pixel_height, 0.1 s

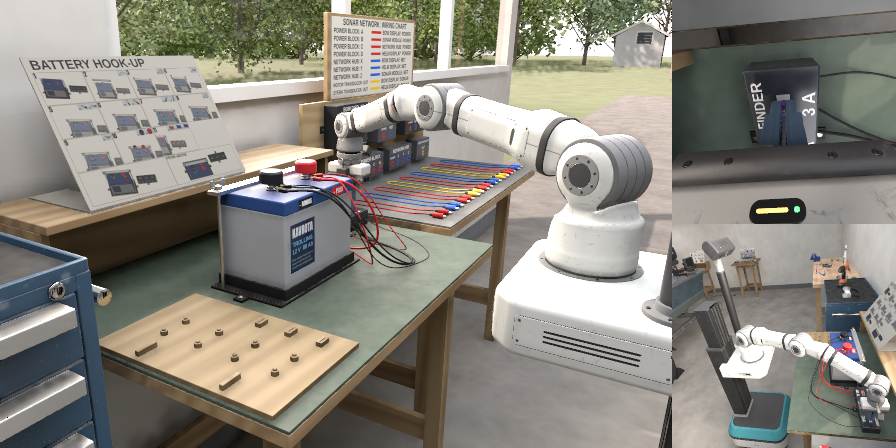R 39 427 1564, 0 100 0, 86 1 -52, 4. Base. Camera 487, 0 30 96, 100 -1 0

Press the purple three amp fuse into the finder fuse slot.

R348204061500500500512
